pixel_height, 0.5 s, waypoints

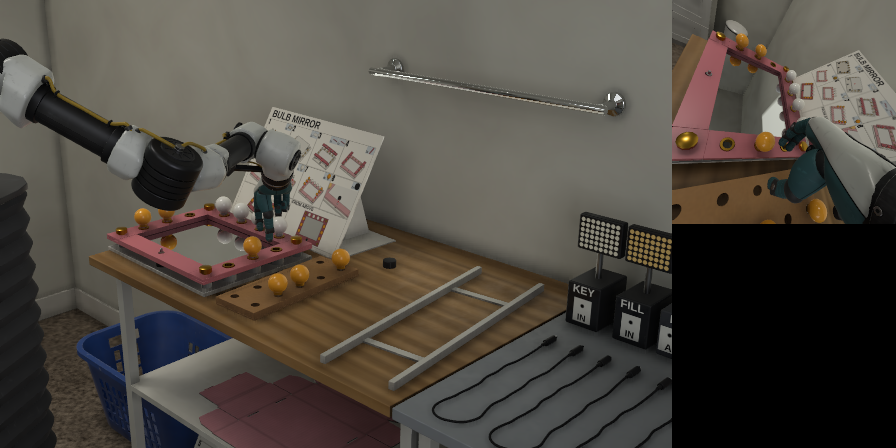R -150 662 1822, 0 100 0, -23 0 97, 49, tips 15 15 124, 23 79 125, 6 79 125, -10 40 66, -22 39 59. Base. Camera 779, 0 34 94, 100 1 0

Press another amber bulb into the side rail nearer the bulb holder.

R297245106500500500501t500500500i500500500m500501500r500500500l500500500 B500500500
